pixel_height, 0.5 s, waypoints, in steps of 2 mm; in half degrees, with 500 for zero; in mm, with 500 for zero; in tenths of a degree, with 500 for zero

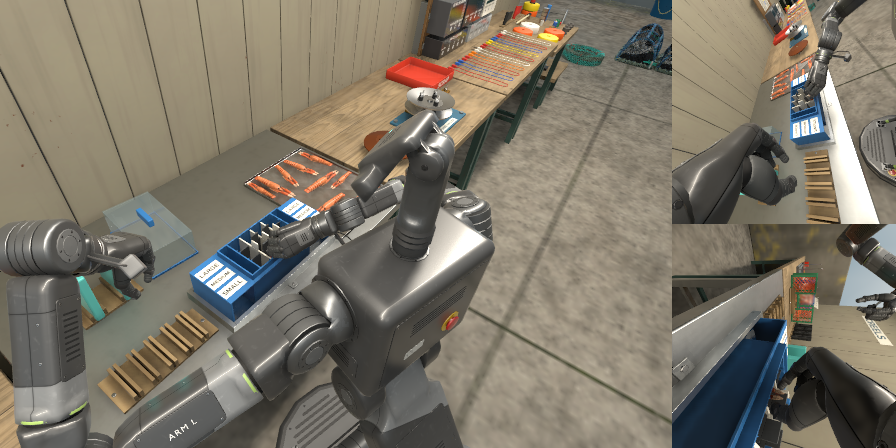R -106 768 720, -66 62 43, -58 -7 -81, 12, tips 14 25 125, 16 60 126, 7 44 68, -10 42 60, -21 40 55. L -298 572 434, 0 100 0, -20 0 -98, 10, tips 15 -29 124, 16 -65 126, 6 -43 74, -10 -40 66, -21 -40 59. Base. Camera 1753, 5 68 73, 100 -7 0

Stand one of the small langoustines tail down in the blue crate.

R282236524495499480501i500500500m500500500r500500500l500500500 L140283590500500500501t500500500i501500500m500500500r500499500l500500499
